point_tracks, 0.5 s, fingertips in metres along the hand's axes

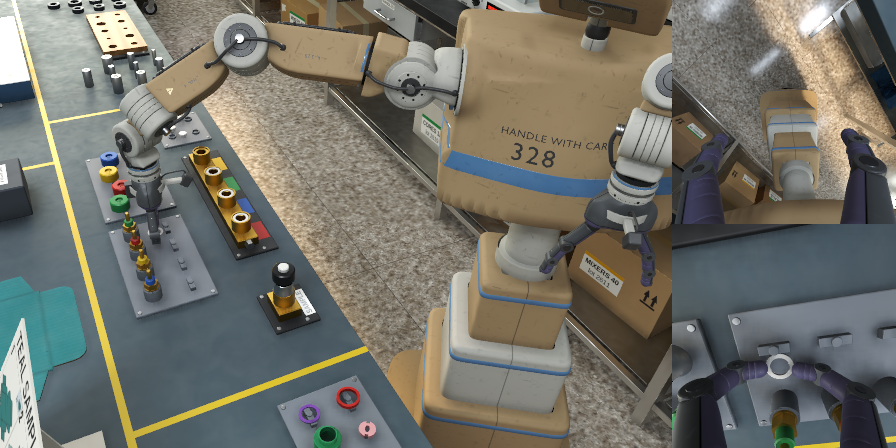R -367 21 1276, -4 78 63, 27 61 -74, 24, tips 0 -25 130, 0 16 131. L 396 73 948, -3 78 63, -99 -12 10, 126, tips 0 75 146, 0 -74 147. Base. Camera 828, 4 -78 -63
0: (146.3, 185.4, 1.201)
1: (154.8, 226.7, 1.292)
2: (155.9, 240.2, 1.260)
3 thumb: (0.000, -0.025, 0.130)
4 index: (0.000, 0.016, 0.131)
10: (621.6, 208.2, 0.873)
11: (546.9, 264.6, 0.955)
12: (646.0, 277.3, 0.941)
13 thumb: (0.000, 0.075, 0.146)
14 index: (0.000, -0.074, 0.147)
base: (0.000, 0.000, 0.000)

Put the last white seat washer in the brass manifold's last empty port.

0: (153.6, 157.8, 1.210)
1: (161.4, 203.0, 1.296)
2: (162.3, 211.4, 1.274)
3 thumb: (0.000, -0.021, 0.129)
4 index: (0.000, 0.009, 0.128)
10: (621.4, 208.2, 0.873)
11: (546.8, 264.7, 0.955)
12: (645.9, 277.3, 0.940)
